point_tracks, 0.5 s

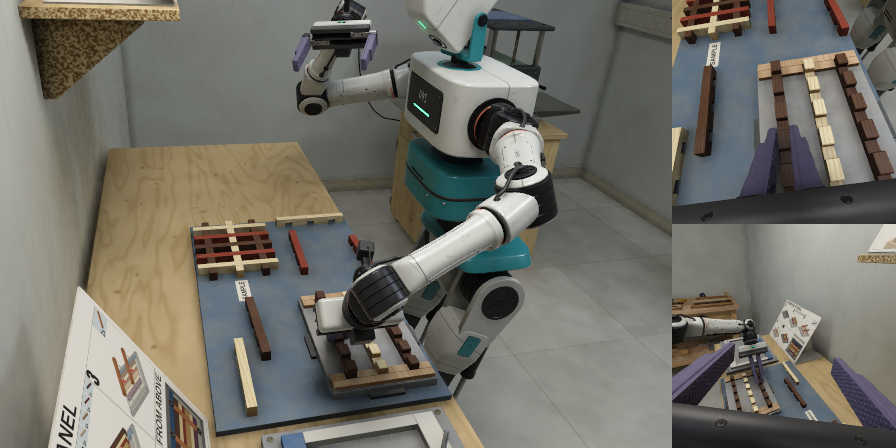R -12 -326 1219, -18 64 -75, -98 -3 20, 128. L 3 189 1049, -22 37 90, 96 -7 26, 15. Base. Camera 706, 6 -89 -46
0: (339.2, 37.8, 1.309)
1: (365.3, 61.1, 1.204)
2: (293.8, 62.8, 1.234)
10: (353.8, 315.5, 0.941)
11: (346.6, 330.5, 1.054)
12: (327.2, 332.8, 1.045)
base: (0.000, 0.000, 0.000)

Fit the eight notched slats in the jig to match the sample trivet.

0: (339.2, 37.8, 1.309)
1: (365.3, 61.2, 1.204)
2: (293.8, 62.8, 1.234)
10: (352.9, 321.0, 0.946)
11: (341.7, 335.8, 1.057)
12: (330.6, 337.2, 1.052)
